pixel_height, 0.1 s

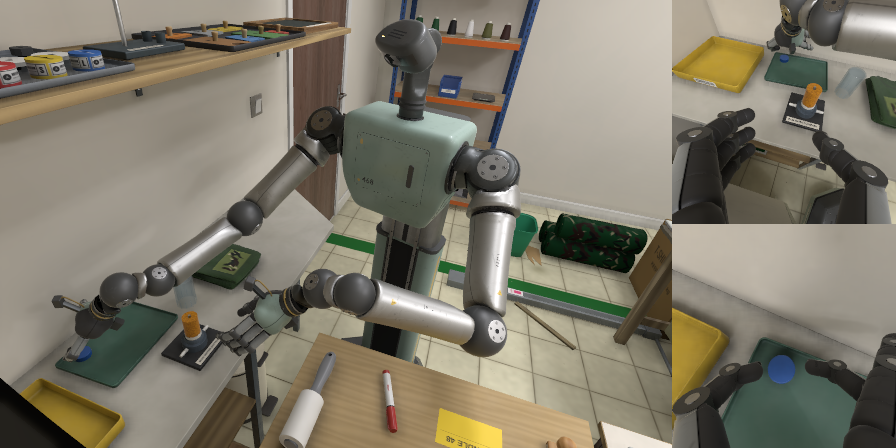R -597 770 612, -65 76 0, -13 -11 98, 43, tips 0 -31 129, 23 103 129, 0 29 130, -23 103 129. L -181 639 564, -78 61 11, 13 -1 99, 66, tips 0 42 145, 23 -41 146, 0 -41 146, -23 -41 146. Base. Camera 827, 3 54 84, 100 -6 0

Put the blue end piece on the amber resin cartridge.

R078347033500502499499t500500500m500500500r500500500 L236325188500500500501t500500500i500500500m500500500r500500500 B500500500
